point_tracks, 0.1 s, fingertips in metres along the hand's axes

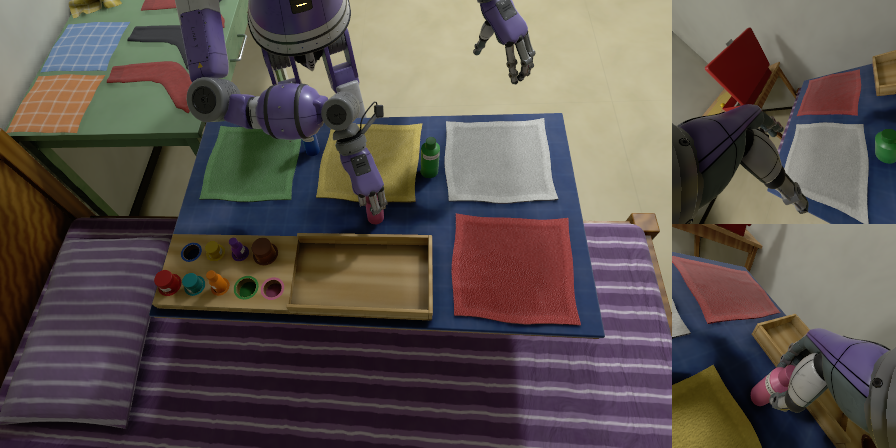R 84 -56 1084, 13 51 85, 33 79 -52, 33, tips 15 20 124, 24 69 125, 7 68 125, -10 41 58. L 348 -347 1029, 13 51 85, -57 -67 48, 96, tips 15 12 123, 21 -106 124, 4 -106 125, -13 -107 122. Base. Camera 992, -13 -50 -85
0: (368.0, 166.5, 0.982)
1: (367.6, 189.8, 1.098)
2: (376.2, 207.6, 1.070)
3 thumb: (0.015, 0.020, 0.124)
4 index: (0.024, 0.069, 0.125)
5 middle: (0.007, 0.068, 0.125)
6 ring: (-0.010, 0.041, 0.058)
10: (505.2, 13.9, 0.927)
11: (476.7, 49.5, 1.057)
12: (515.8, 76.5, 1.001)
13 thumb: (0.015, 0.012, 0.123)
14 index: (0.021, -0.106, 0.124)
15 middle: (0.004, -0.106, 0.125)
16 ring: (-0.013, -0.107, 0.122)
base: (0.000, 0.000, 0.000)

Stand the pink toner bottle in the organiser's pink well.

0: (368.0, 166.0, 0.981)
1: (368.8, 191.9, 1.093)
2: (375.0, 204.7, 1.073)
3 thumb: (0.016, 0.032, 0.122)
4 index: (0.023, 0.061, 0.124)
5 middle: (0.006, 0.063, 0.123)
